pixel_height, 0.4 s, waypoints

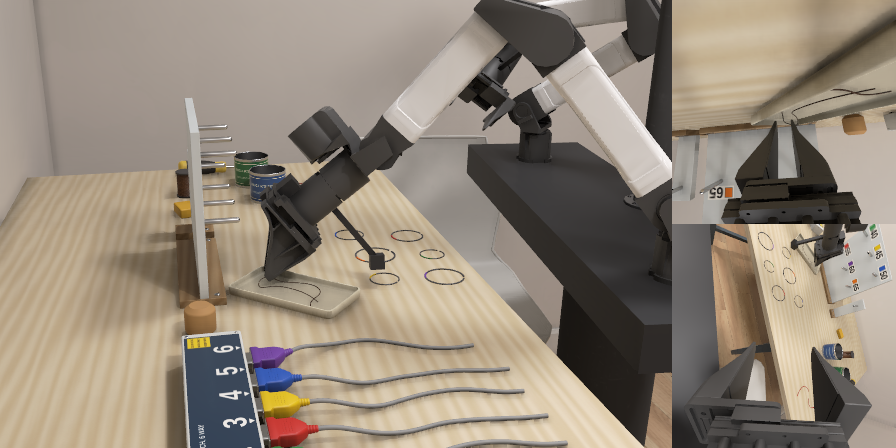R 250 305 1479, -55 63 -56, -80 -58 14, 75. L -92 452 1073, -78 62 -10, 12 0 -99, 18. Camera 476, 0 33 94, 100 0 0

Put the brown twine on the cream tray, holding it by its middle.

L281260040500500497500
